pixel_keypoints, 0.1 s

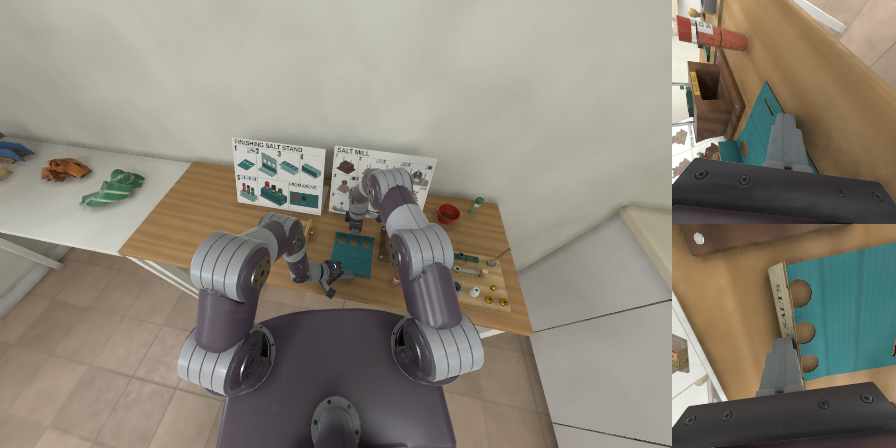R 83 33 957, 0 59 80, -18 79 -58, 0. L 54 199 882, 78 19 60, -57 60 56, 0. Base. Camera 853, 0 -57 -82

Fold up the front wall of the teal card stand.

R519492507519513509517522501 L488572506510577511515572504
